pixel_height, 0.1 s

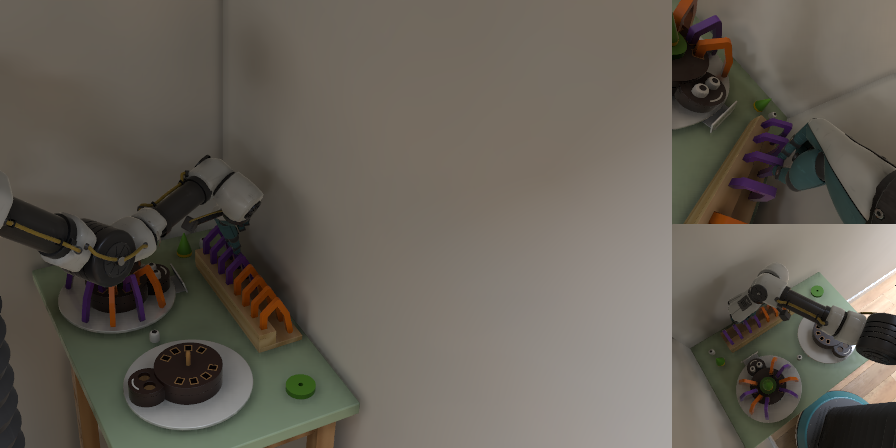R -142 1051 1534, 21 97 16, -46 -5 89, 0, tips 15 35 125, 16 57 126, 6 43 75, -10 40 66, -21 39 59. Base. Camera 1156, 4 54 84, 100 -7 0

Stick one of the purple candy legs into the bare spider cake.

R233239120500500500501t501510496i502491495m500500497r500500497l500500498 B500500500
